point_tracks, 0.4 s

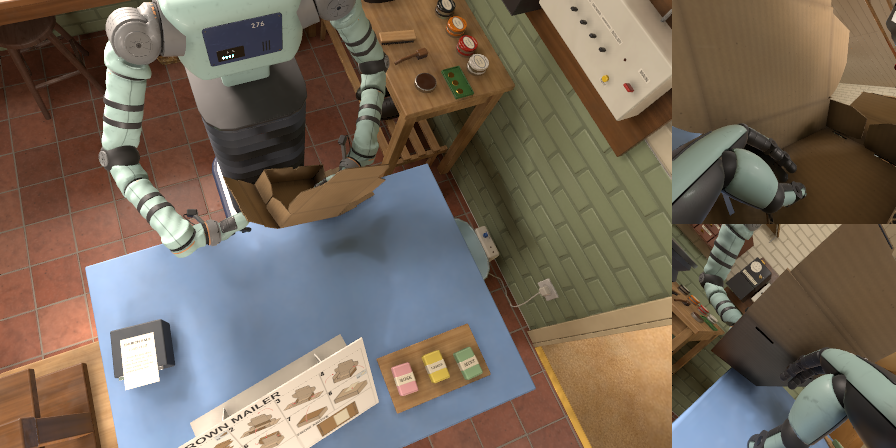R -207 -2 1154, 52 10 85, 79 -44 -43, 63, tips 13 2 104, 18 78 105, 3 77 105. L -57 -83 1216, -94 35 3, -29 -81 51, 12, tips 14 -27 104, 18 -52 105, 3 -52 105. Base. Camera 2031, 8 -35 -93
0: (223.9, 217.5, 1.052)
1: (246.1, 229.2, 1.172)
2: (268.4, 215.4, 1.137)
3: (0.013, 0.002, 0.104)
4: (0.018, 0.078, 0.105)
5: (0.003, 0.077, 0.105)
10: (354.7, 178.4, 1.213)
11: (313.0, 189.0, 1.225)
12: (316.1, 198.0, 1.208)
13: (0.014, -0.027, 0.104)
14: (0.018, -0.052, 0.105)
15: (0.003, -0.052, 0.105)
base: (0.000, 0.000, 0.000)

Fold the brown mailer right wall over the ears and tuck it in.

0: (239.6, 209.8, 1.068)
1: (253.2, 229.1, 1.181)
2: (272.0, 219.6, 1.171)
3: (0.012, 0.015, 0.104)
4: (0.018, 0.064, 0.105)
5: (0.003, 0.063, 0.105)
10: (353.8, 179.3, 1.216)
11: (312.1, 189.8, 1.226)
12: (315.1, 198.7, 1.209)
13: (0.013, -0.027, 0.104)
